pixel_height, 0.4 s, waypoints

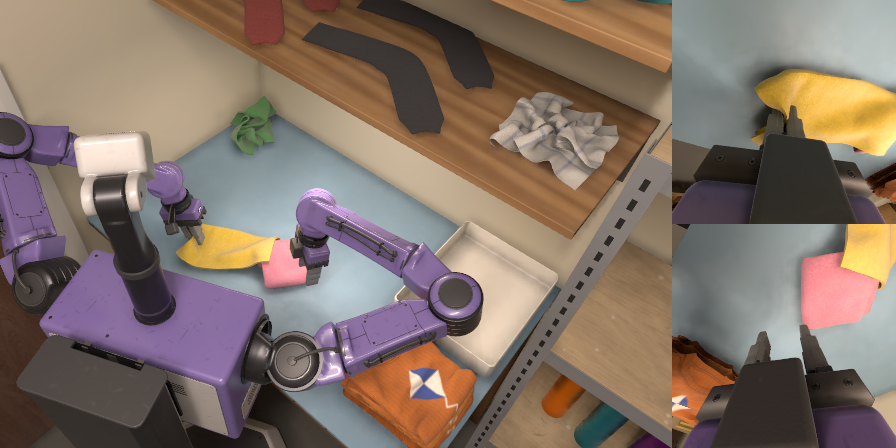R -19 1072 764, -8 100 -1, -32 -2 95, 44. L -310 1160 920, 22 98 -5, 97 -22 -14, 8. Base. Camera 1189, 3 76 65, 100 -4 0

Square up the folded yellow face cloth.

R307273111518500498503 L220224103505502522498 B500500500
